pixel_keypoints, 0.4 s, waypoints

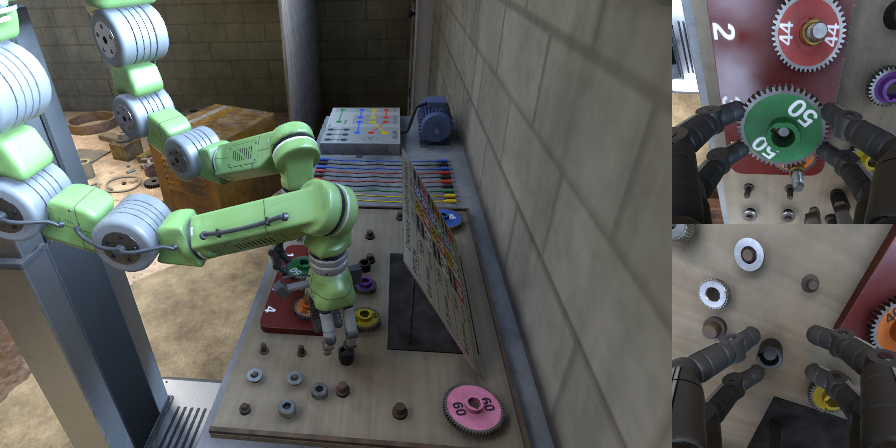R -6 192 804, 4 85 53, -31 -49 81, 37, tips 18 -26 147, 18 26 146, -18 26 146, -18 -26 146. L -64 83 936, 4 85 53, 99 2 -10, 59, tips 19 36 146, 18 -38 146, -18 -38 146, -18 37 146. Base. Camera 656, -4 -85 -53

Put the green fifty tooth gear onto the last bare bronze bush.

R493582500501682497490645502t500500500i500500500m500500500r500500500 L464497512484572512454570510t499471491i502543485m502542485r502457484 B500500500
